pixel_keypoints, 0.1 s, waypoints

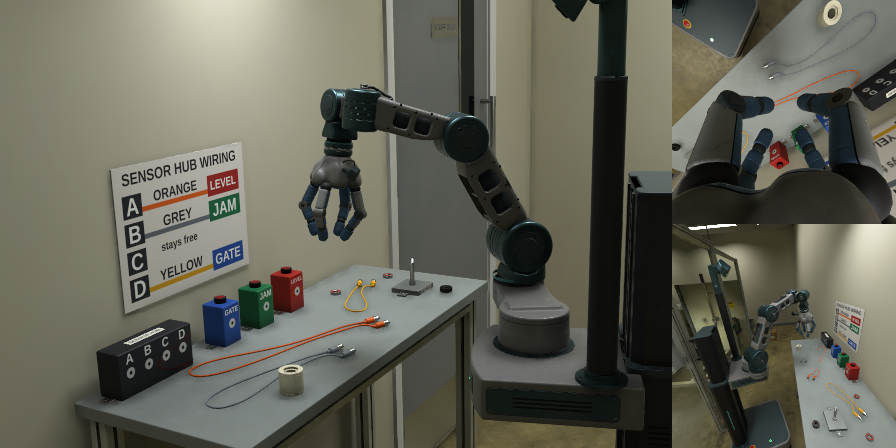R -10 13 1799, -9 98 17, -91 -15 39, 48, tips 0 -31 158, 37 0 158, 0 37 158, -37 0 158. Base. Camera 683, -4 -97 -22

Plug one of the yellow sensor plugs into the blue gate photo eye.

R495431516499518515479508521t500503499i495500500m500495500r505500500 B500500500
